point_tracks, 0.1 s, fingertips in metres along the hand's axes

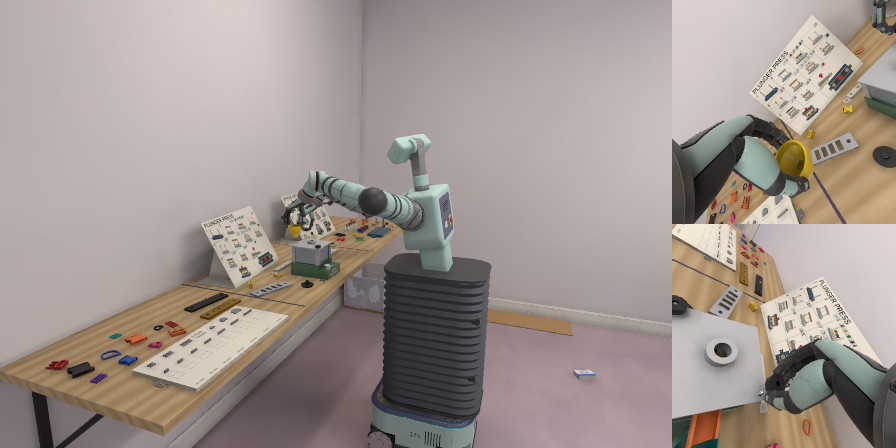R -138 19 2143, 0 98 22, -92 8 -38, 19, tips 13 22 104, 20 54 105, 5 53 106. L -156 4 1767, -1 97 23, 92 9 -37, 48, tips 13 -9 104, 20 -69 106, 5 -70 106. Base. Camera 687, 1 -97 -22
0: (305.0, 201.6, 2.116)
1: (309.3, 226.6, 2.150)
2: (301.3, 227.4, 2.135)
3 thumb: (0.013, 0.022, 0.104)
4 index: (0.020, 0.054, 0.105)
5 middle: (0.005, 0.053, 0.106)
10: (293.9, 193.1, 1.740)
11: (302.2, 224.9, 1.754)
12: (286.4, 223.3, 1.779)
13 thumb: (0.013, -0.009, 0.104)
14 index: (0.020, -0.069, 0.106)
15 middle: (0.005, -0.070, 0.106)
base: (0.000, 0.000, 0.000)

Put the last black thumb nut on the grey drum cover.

0: (304.3, 204.8, 2.124)
1: (307.0, 229.9, 2.155)
2: (302.0, 230.3, 2.146)
3 thumb: (0.013, 0.027, 0.103)
4 index: (0.020, 0.051, 0.104)
5 middle: (0.005, 0.052, 0.105)
10: (293.9, 193.1, 1.739)
11: (300.4, 224.8, 1.757)
12: (288.2, 223.5, 1.776)
13 thumb: (0.014, -0.021, 0.103)
14 index: (0.019, -0.062, 0.105)
15 middle: (0.005, -0.065, 0.105)
